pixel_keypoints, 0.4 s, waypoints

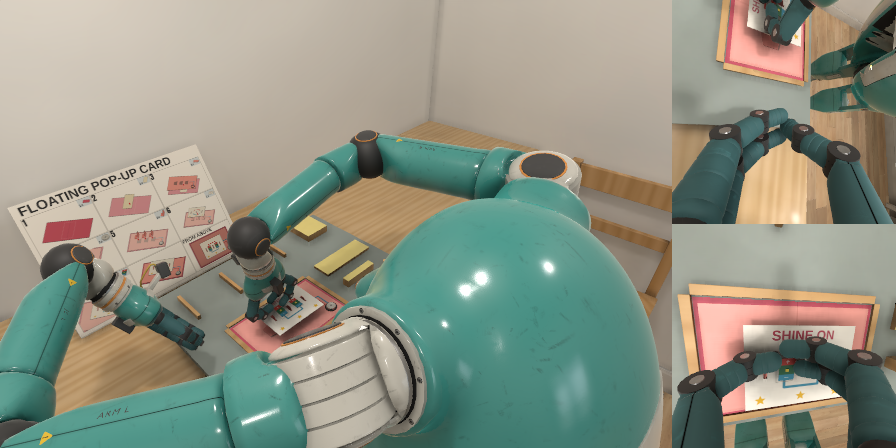R -130 174 898, 7 64 76, 61 -63 48, 4, tips 0 -11 128, 12 4 129, -12 16 132. L -251 203 759, 63 59 50, 63 -2 -78, 0, tips 0 5 145, 12 -4 146, -12 -4 146. Base. Camera 1528, -3 -83 -55

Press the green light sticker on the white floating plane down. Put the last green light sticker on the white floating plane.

R426576502435627503440619500t500499500i500500499m500501500 L300620498360671500356668500t500498499i500501500m500501500 B500500500
